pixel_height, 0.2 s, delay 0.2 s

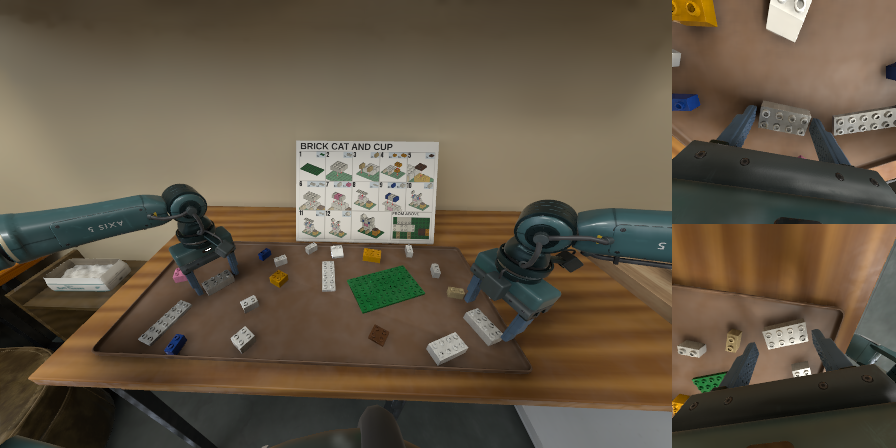R 296 391 257, 1 100 0, 32 -1 -95, 75. L -286 417 368, -1 100 0, -69 0 -72, 75. Base. Camera 442, 0 57 82, 100 0 0

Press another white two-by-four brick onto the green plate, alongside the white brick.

L217278023500500500448
